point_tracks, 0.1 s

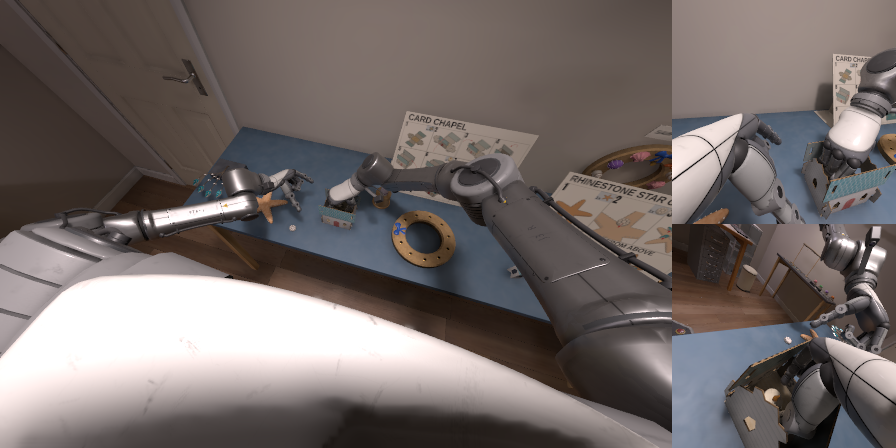R 11 -46 846, -4 47 88, -98 14 -12, 26, tips 14 20 133, 16 76 136, 7 48 68, -11 46 61. L -109 -106 795, 61 49 62, -26 86 -43, 73, tips 9 10 133, 17 -112 134, 6 -47 80, -11 -43 71. Base. Head 18 61. Camera 764, 0 -48 -88
0: (339.7, 192.1, 0.740)
1: (343.9, 210.1, 0.848)
2: (332.0, 211.7, 0.843)
3: (0.014, 0.020, 0.133)
4: (0.016, 0.076, 0.136)
5: (0.007, 0.048, 0.068)
6: (-0.011, 0.046, 0.061)
10: (278.5, 171.5, 0.721)
11: (300.1, 203.8, 0.775)
12: (308.4, 182.7, 0.815)
13: (0.009, 0.010, 0.133)
14: (0.017, -0.112, 0.134)
15: (0.006, -0.047, 0.080)
16: (-0.011, -0.043, 0.071)
base: (0.000, 0.000, 0.000)
head: (0.321, 1.065)

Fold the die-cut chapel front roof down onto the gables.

0: (340.1, 184.7, 0.707)
1: (345.1, 204.4, 0.815)
2: (331.0, 206.3, 0.809)
3: (0.013, 0.018, 0.134)
4: (0.016, 0.083, 0.136)
5: (0.007, 0.048, 0.075)
6: (-0.011, 0.044, 0.068)
10: (287.0, 169.3, 0.751)
11: (306.0, 203.0, 0.776)
12: (314.7, 186.9, 0.837)
13: (0.009, 0.009, 0.133)
16: (-0.011, -0.043, 0.072)
base: (0.000, 0.000, 0.001)
head: (0.319, 1.064)
